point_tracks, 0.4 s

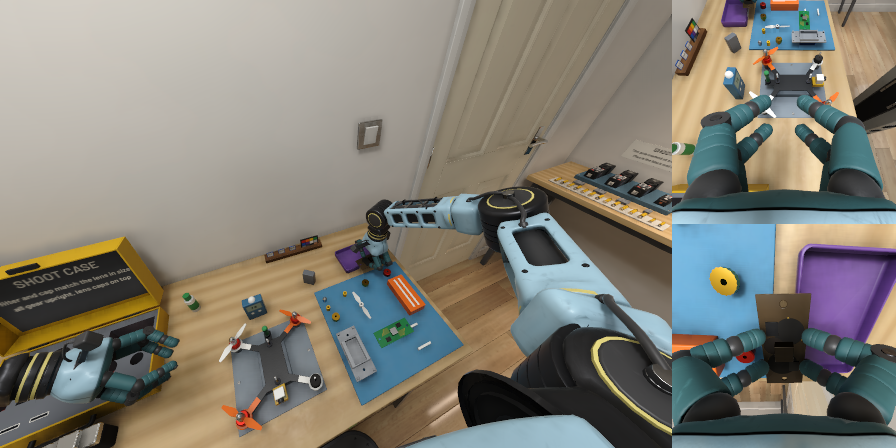R 123 130 787, -2 71 70, -50 -62 61, 31, tips 19 -24 109, 19 23 110, -19 24 110, -19 -23 109. L -320 256 422, 72 25 65, 41 61 -68, 26, tips 19 21 131, 19 -21 131, -19 -21 131, -19 21 131. Base. Camera 1461, 0 -75 -66
0: (375.1, 237.1, 0.703)
1: (374.4, 265.2, 0.772)
2: (365.9, 254.8, 0.803)
3: (0.019, -0.024, 0.109)
4: (0.019, 0.023, 0.110)
5: (-0.019, 0.024, 0.110)
6: (-0.019, -0.023, 0.109)
10: (70.1, 370.4, 0.343)
11: (163.5, 371.8, 0.406)
12: (166.2, 347.0, 0.437)
13: (0.019, 0.021, 0.131)
14: (0.019, -0.021, 0.131)
15: (-0.019, -0.021, 0.131)
16: (-0.019, 0.021, 0.131)
base: (0.000, 0.000, 0.000)

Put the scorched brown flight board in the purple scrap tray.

0: (374.2, 236.7, 0.707)
1: (372.4, 263.1, 0.780)
2: (366.5, 255.8, 0.802)
3: (0.019, -0.020, 0.107)
4: (0.019, 0.018, 0.106)
5: (-0.019, 0.018, 0.107)
6: (-0.019, -0.018, 0.107)
10: (71.7, 368.2, 0.347)
11: (164.1, 370.0, 0.409)
12: (166.7, 345.6, 0.440)
15: (-0.019, -0.022, 0.131)
16: (-0.019, 0.022, 0.131)
base: (0.065, 0.000, -0.001)
